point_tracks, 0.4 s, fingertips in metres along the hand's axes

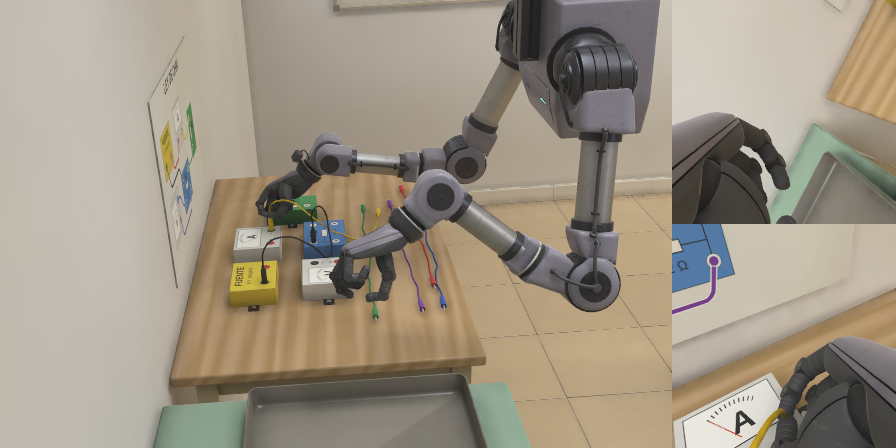R -159 -8 2046, -30 94 -15, -71 -12 69, 0, tips 18 46 105, 22 57 108, 5 44 68, -11 40 60, -27 38 55. L 37 129 1404, -14 99 4, 98 15 -16, 10, tips 15 -29 108, 22 -64 109, 5 -44 74, -11 -40 66, -27 -38 59. Base. Camera 918, -6 -90 -42
0: (284.3, 173.1, 2.064)
1: (271.6, 220.1, 2.039)
2: (266.1, 219.1, 2.053)
3 thumb: (0.018, 0.046, 0.105)
4 index: (0.022, 0.057, 0.108)
5 middle: (0.005, 0.044, 0.068)
6 ring: (-0.011, 0.040, 0.060)
7 little: (-0.027, 0.038, 0.055)
10: (367.7, 229.0, 1.399)
11: (366.2, 302.3, 1.401)
12: (348.2, 299.3, 1.406)
13 thumb: (0.015, -0.029, 0.108)
14 index: (0.022, -0.064, 0.109)
15 middle: (0.005, -0.044, 0.074)
16 ring: (-0.011, -0.040, 0.066)
17 little: (-0.027, -0.038, 0.059)
base: (0.000, 0.000, 0.000)

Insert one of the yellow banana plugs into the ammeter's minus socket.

0: (284.1, 172.2, 2.065)
1: (272.9, 219.3, 2.036)
2: (264.8, 218.0, 2.057)
3 thumb: (0.015, 0.029, 0.109)
4 index: (0.022, 0.061, 0.110)
5 middle: (0.005, 0.044, 0.074)
6 ring: (-0.012, 0.041, 0.065)
7 little: (-0.027, 0.037, 0.060)
10: (368.0, 228.9, 1.399)
11: (366.7, 302.2, 1.402)
12: (348.5, 299.2, 1.406)
13 thumb: (0.014, -0.028, 0.108)
14 index: (0.023, -0.065, 0.109)
16 ring: (-0.012, -0.040, 0.065)
